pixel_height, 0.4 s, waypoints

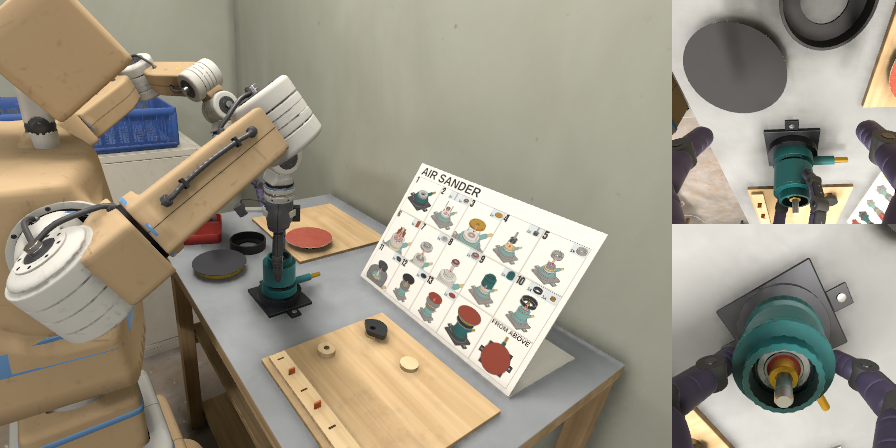R -94 442 764, 0 100 0, -5 0 100, 60, tips 0 -39 146, 0 38 146. L -210 388 918, 19 94 -28, 83 0 56, 106, tips 0 61 146, 0 -61 147. Base. Camera 524, 2 41 91, 100 -5 0

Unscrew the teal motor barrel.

R279264083500438500485t500542484i500442471 L237209137500500500501t500501500i500500500 B500500500
